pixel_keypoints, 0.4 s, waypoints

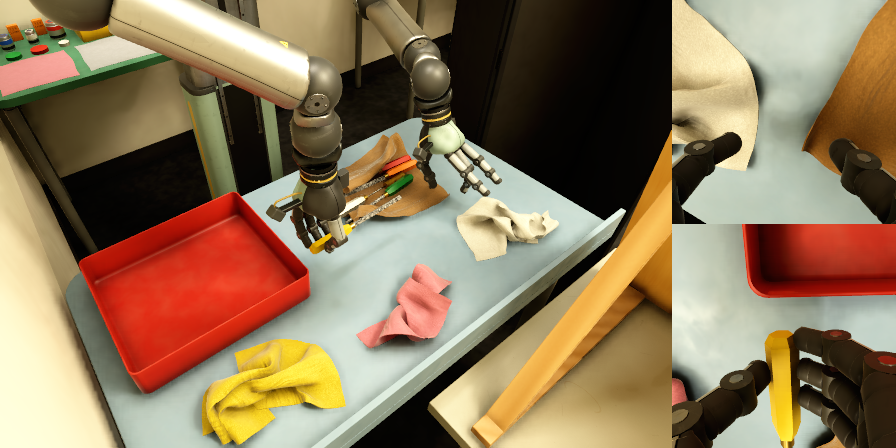R -23 28 832, 3 70 72, -64 -54 55, 15, tips 0 -17 145, 23 15 147, 0 15 147, -23 14 147. L 245 -87 1007, 27 82 50, -70 -18 69, 60, tips 0 41 145, 23 -100 131, 0 -37 146, -23 -103 129. Base. Camera 714, -2 -71 -70

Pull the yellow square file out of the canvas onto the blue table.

R507480507511559506504550498t500521490i500487495m500488495r500490496 L585349492574419497602430505t500498500i500497497m500499500r500500500 B500500500
